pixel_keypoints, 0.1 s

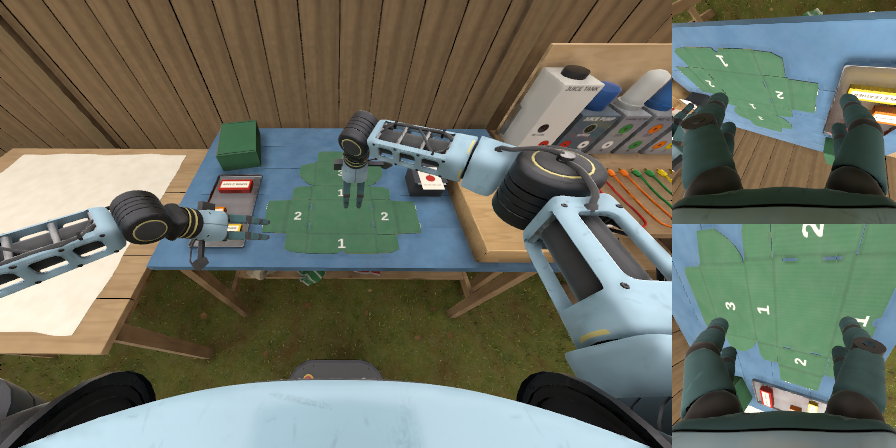R 48 -120 664, 0 27 96, 0 96 -27, 112, tips 19 -66 131, 19 66 131, -19 66 131, -19 -66 131. L -237 17 570, 35 12 93, -93 5 35, 112, tips 19 66 131, 19 -66 131, -19 -66 131, -19 66 131. Base. Head 0 54. Camera 1442, 0 -58 -81

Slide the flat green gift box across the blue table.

R518406500t500500500i500500500m500500500r500500500 L370504484391539465434527465i500500500m500500500 B500500500 E500500
